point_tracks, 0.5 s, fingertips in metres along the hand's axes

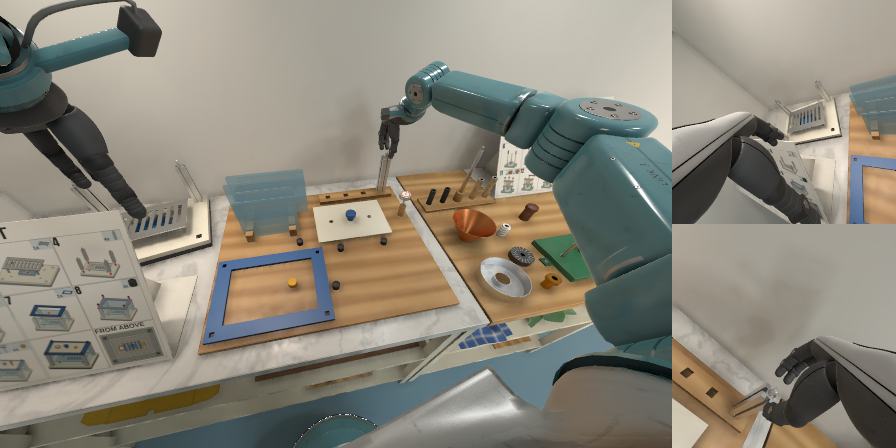R 156 -224 675, 0 69 72, -18 -71 68, 38, tips 15 20 125, 24 73 126, 6 73 125. L -269 -40 268, 0 70 72, 84 39 -38, 96, tips 15 12 123, 21 -106 124, 4 -106 125. Base. Head -22 46. Camera 507, 0 -70 -72
0: (394.5, 105.9, 0.588)
1: (390.2, 153.4, 0.655)
2: (383.7, 144.0, 0.695)
3 thumb: (0.015, 0.020, 0.125)
4 index: (0.024, 0.073, 0.126)
5 middle: (0.006, 0.073, 0.125)
10: (2.7, 70.3, 0.181)
11: (133.4, 207.3, 0.245)
12: (89.2, 174.3, 0.290)
13 thumb: (0.015, 0.012, 0.123)
14 index: (0.021, -0.106, 0.124)
15 middle: (0.004, -0.106, 0.125)
base: (0.000, 0.000, 0.000)
head: (-0.381, 0.798)

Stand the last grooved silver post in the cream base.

0: (390.9, 123.1, 0.621)
1: (387.1, 166.3, 0.688)
2: (381.4, 157.6, 0.725)
3 thumb: (0.015, 0.024, 0.125)
4 index: (0.024, 0.069, 0.126)
5 middle: (0.006, 0.070, 0.125)
